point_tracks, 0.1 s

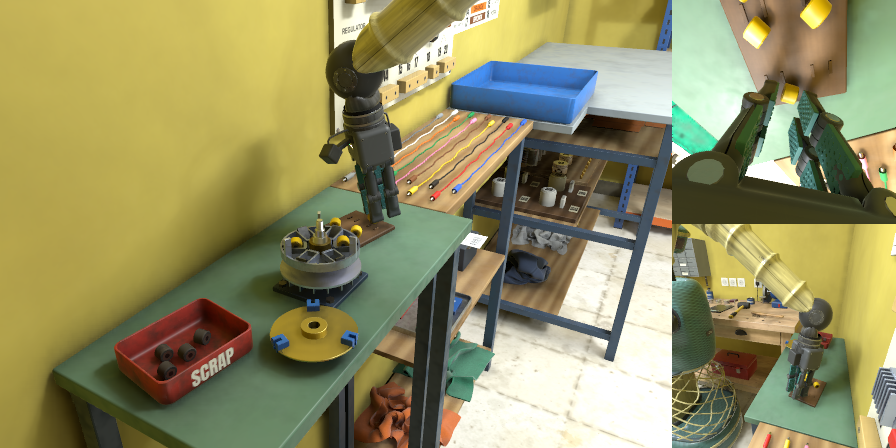R 76 -32 945, 20 84 50, -26 -45 86, 23. Camera 1294, -1 -89 -46
0: (367.5, 138.4, 0.885)
1: (384.3, 209.2, 0.927)
2: (375.8, 198.6, 0.964)

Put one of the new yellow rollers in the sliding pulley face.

0: (367.4, 138.0, 0.885)
1: (381.9, 205.9, 0.937)
2: (378.0, 200.9, 0.954)
